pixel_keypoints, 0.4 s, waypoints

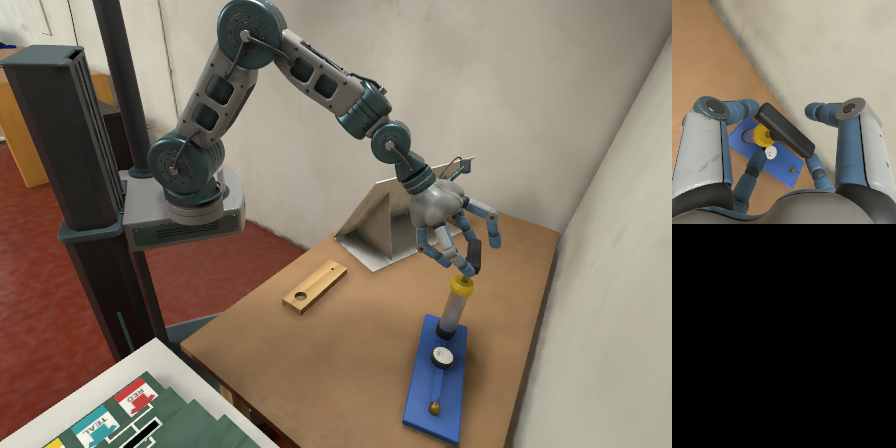R 258 52 668, 61 77 19, -36 48 -80, 96, tips 0 -56 157, 50 0 157, 0 58 158, -49 0 157. Base. Camera 1372, 8 -84 -54

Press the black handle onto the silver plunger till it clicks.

R597470503631522493629563514t500519497i482500496m500472494r518500496 B500500500
